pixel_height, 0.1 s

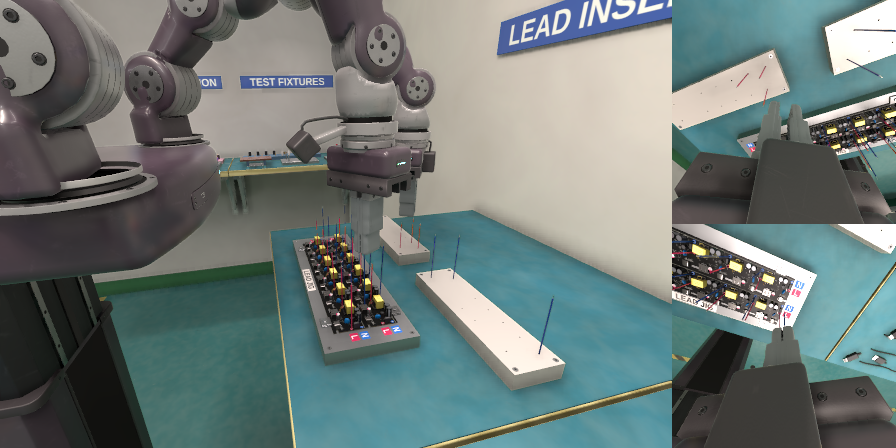R 37 170 386, 1 100 0, 71 -1 -70, 0. L 140 200 619, 0 100 0, -32 0 -95, 12. Base. Camera 326, -1 35 94, 100 2 0

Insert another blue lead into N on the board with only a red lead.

R363255134500500501500 L412207113501500499500 B500500500
